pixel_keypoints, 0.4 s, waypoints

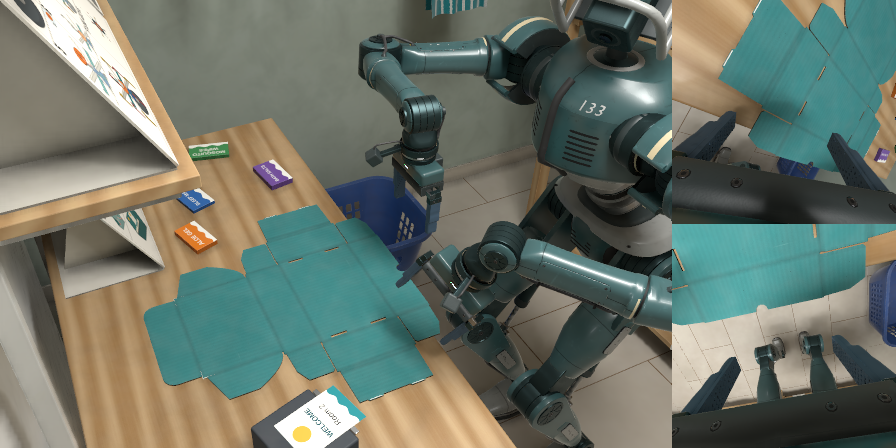R 151 -30 1388, 2 77 64, -42 -57 70, 110. L 151 144 1226, -46 53 72, -60 -78 19, 110. Base. Camera 1840, -2 -77 -64

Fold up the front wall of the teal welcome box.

R581398500 L595550525537576522580663495 B500500500
